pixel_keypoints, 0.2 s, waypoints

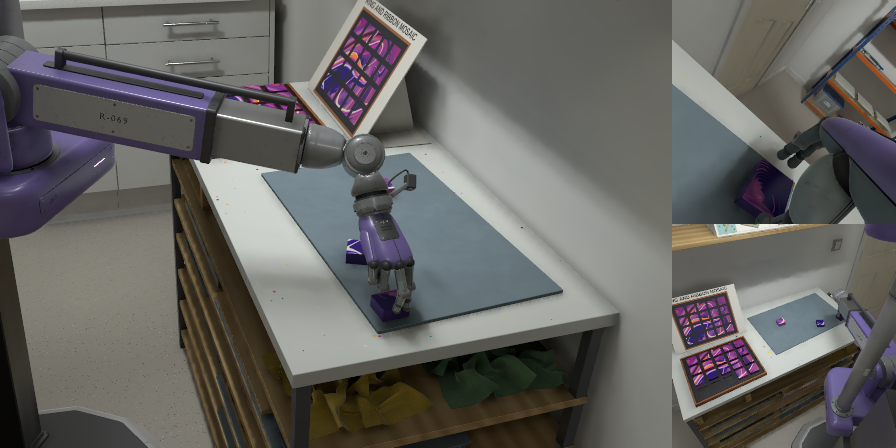R 92 114 1367, -5 86 50, 40 48 -78, 59, tips 15 11 122, 24 85 123, 6 85 123, -9 31 78, -19 32 70. Base. Camera 827, 5 -86 -50

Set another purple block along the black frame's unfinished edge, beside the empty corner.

R560523507545596504563631509t501504500i499496500m500496500r500500499l501500500 B500500500
